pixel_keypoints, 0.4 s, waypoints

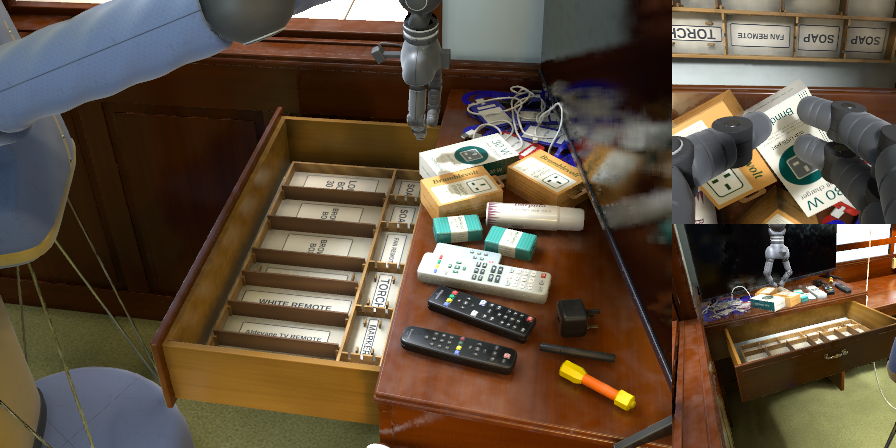R 158 -186 1606, 8 74 67, 24 -67 70, 17, tips 0 -20 177, 15 19 178, -15 19 178. Base. Camera 1823, -7 -79 -61

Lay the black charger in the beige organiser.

R584262500582357499586336501t500500499i500500500m500500499 B523494500
